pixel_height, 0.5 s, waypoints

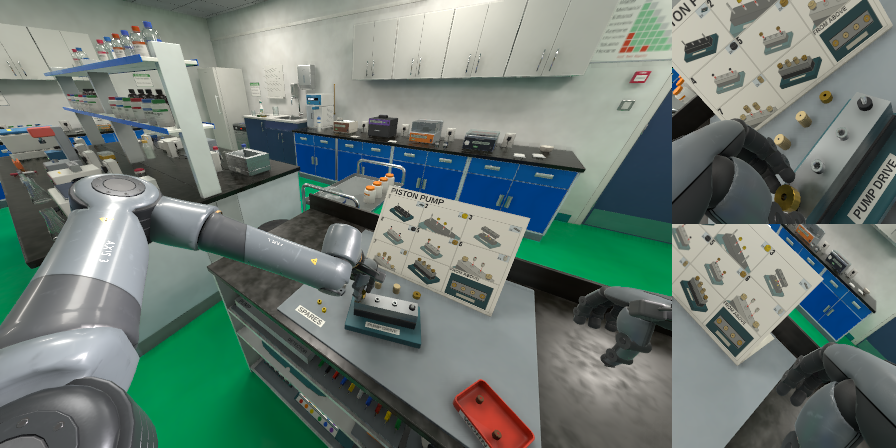R 444 359 224, 0 100 0, 40 0 92, 57, tips 17 10 124, 27 83 125, 6 84 125, -16 84 121. L 71 472 423, -6 99 -9, -55 -11 -83, 28, tips 16 -25 123, 26 -69 125, 6 -69 124, -13 -40 66. Base. Camera 584, 0 52 85, 100 0 0

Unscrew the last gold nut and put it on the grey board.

R598337224501500500499t500500500i500501500m500500500r500500500 L361289115500595499500t500500500i500500500m500501500r500499499 B500500500
